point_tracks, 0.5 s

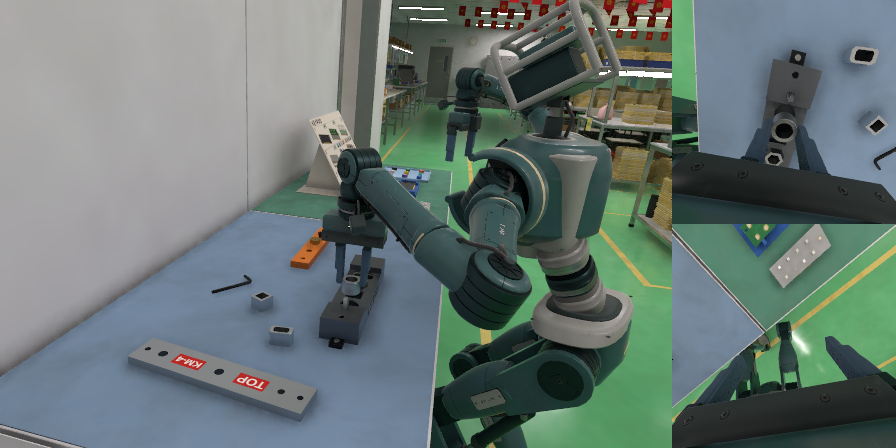R 356 -200 1337, -5 94 33, 65 -22 73, 110. L 29 99 854, -5 94 32, -97 -13 22, 33. Base. Camera 458, 5 -94 -33
0: (464.4, 111.3, 1.298)
1: (447.8, 156.3, 1.290)
2: (468.2, 151.4, 1.385)
10: (355.2, 214.6, 0.816)
11: (337.0, 274.2, 0.860)
12: (365.0, 278.6, 0.849)
base: (0.000, 0.000, 0.000)

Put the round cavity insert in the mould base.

0: (464.4, 111.1, 1.298)
1: (447.8, 156.1, 1.290)
2: (468.2, 151.3, 1.385)
10: (355.5, 226.3, 0.819)
11: (346.0, 286.5, 0.860)
12: (356.5, 288.2, 0.856)
